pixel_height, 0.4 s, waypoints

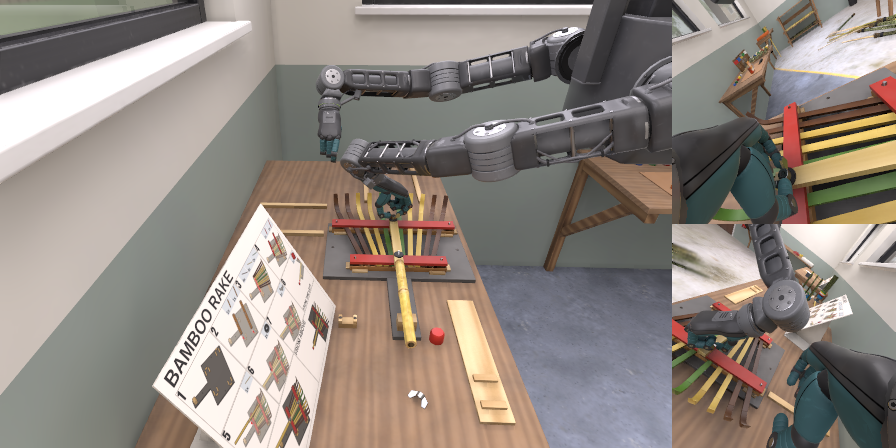R -6 469 1091, 0 100 0, -4 0 -100, 25, tips 16 19 106, 16 75 108, 6 43 74, -10 40 66. L 162 605 987, 1 100 1, -96 1 -29, 7, tips 17 -31 106, 18 -63 108, 6 -44 74, -10 -40 66. Base. Camera 650, 0 54 84, 100 0 0

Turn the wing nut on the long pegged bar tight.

R333159180500500500501t500500500i500500500m500500500r500500500 L392217045499517501499t499500499i500501500m500500500r500500500 B500500500
